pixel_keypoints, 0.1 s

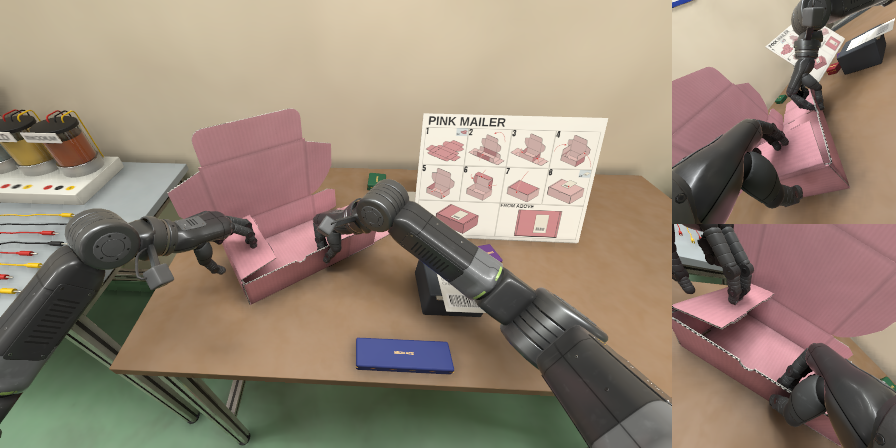R -30 64 655, -18 78 60, -60 -57 56, 0, tips 18 27 123, 21 39 121, 5 38 120, -10 43 56, -22 42 51. L -203 62 579, 20 55 81, -66 69 -31, 62, tips 15 -8 125, 24 -85 125, 6 -85 125, -10 -40 66, -21 -39 60. Base. Head 0 42. Camera 544, 0 -72 -69

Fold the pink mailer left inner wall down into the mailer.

R495486519490552517485544517t501536485i496490494m499491494r500500501l500500500 L371501532386571525419528525t500500500i500500501m500499500r500500500l500500500 B500500500
